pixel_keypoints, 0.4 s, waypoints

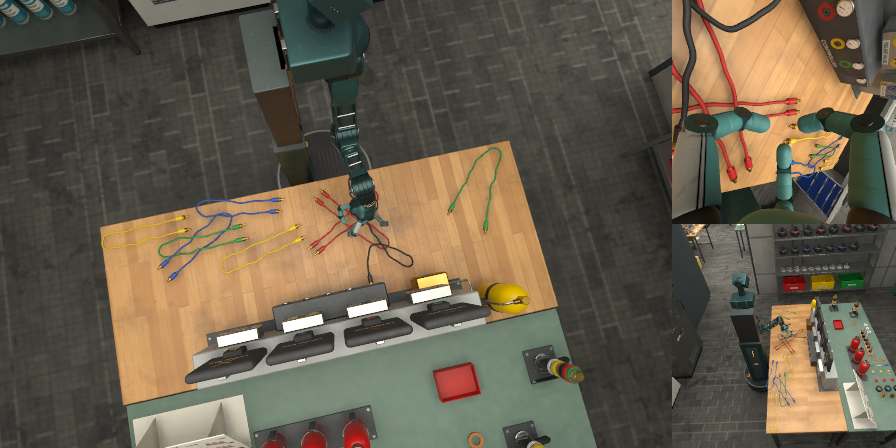R 47 13 1367, -41 59 69, -81 11 -57, 35, tips 0 -26 137, 22 13 136, -22 13 137. Base. Camera 1482, 0 -14 -99

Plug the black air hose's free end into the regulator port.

R524466520518500516509509504t500499499i500501500m500501500
